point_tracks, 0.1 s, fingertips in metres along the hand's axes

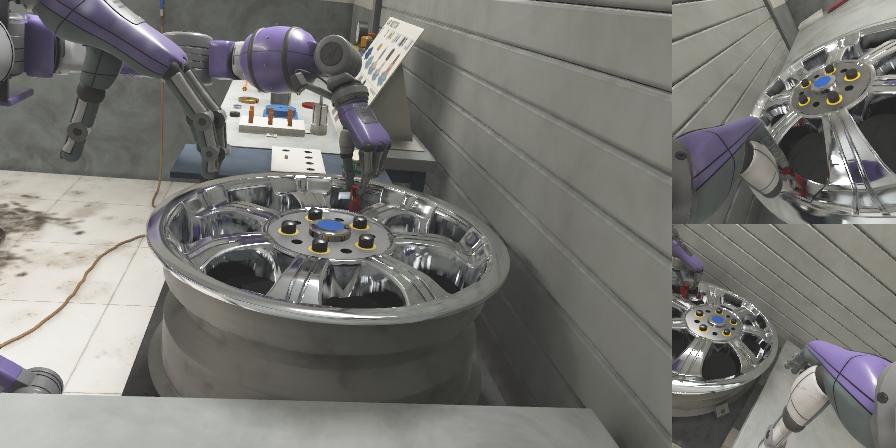R -168 -61 522, -10 92 37, 99 6 12, 96, tips 15 -12 123, 21 106 124, 4 106 125, -13 107 122. L 35 -64 1025, -11 92 38, -60 -36 71, 5, tips 15 -32 125, 16 -60 125, 7 -44 63, -10 -43 56. Base. Camera 1197, 10 -92 -37
0: (138.8, 6.8, 0.478)
1: (71.8, 147.6, 0.515)
2: (209.2, 157.5, 0.529)
3 thumb: (0.015, -0.012, 0.123)
4 index: (0.021, 0.106, 0.124)
5 middle: (0.004, 0.106, 0.125)
6 ring: (-0.013, 0.107, 0.122)
10: (364.0, 115.9, 0.980)
11: (350.8, 183.1, 1.034)
12: (359.9, 187.7, 1.016)
13 thumb: (0.015, -0.032, 0.125)
14 index: (0.016, -0.060, 0.125)
15 middle: (0.007, -0.044, 0.063)
16 ring: (-0.010, -0.043, 0.056)
base: (0.000, 0.000, 0.000)

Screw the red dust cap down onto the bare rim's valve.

0: (138.5, 6.5, 0.478)
1: (71.5, 147.3, 0.515)
2: (209.0, 157.3, 0.529)
10: (363.7, 115.7, 0.980)
11: (348.0, 183.4, 1.031)
12: (362.3, 187.2, 1.020)
13 thumb: (0.016, -0.031, 0.125)
14 index: (0.016, -0.061, 0.125)
15 middle: (0.007, -0.044, 0.064)
16 ring: (-0.010, -0.042, 0.057)
